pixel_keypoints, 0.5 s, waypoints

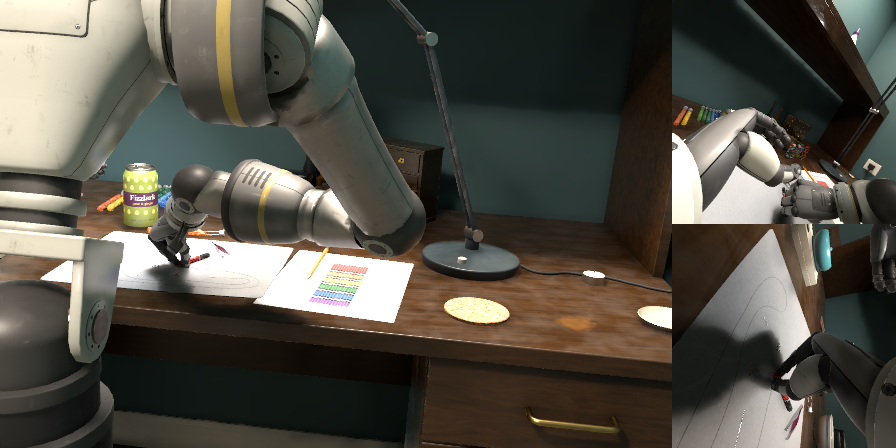R -263 63 1224, 19 70 69, -89 -17 42, 0, tips 12 31 105, 13 48 106, 5 37 59, -8 34 53, -18 33 48. L -389 -93 1165, 97 24 1, -12 51 -85, 30, tips 13 -18 104, 18 -60 106, 3 -61 105, -10 -61 102, -23 -63 92. Camera 425, 6 -96 -27

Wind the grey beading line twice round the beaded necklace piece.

R319471498349547498340544498t501511496i502486495m500500496r500500496l500500496 L187385500254421502265403499t500500500i500500500m500501500r500501500l500501500
